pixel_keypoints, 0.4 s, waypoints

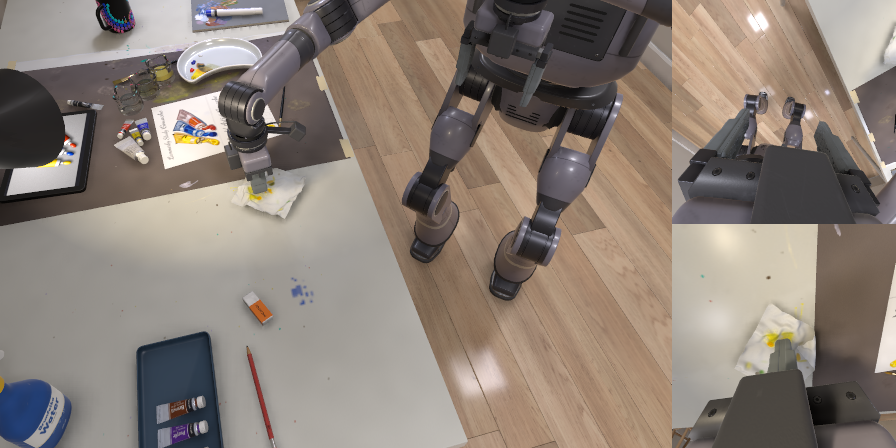R -152 -76 994, 1 59 81, -35 -76 55, 0. L 246 -217 782, 1 60 80, -86 -40 31, 94. Camera 1522, -1 -60 -80

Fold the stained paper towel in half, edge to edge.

R415383509425453507421439510 L677184500
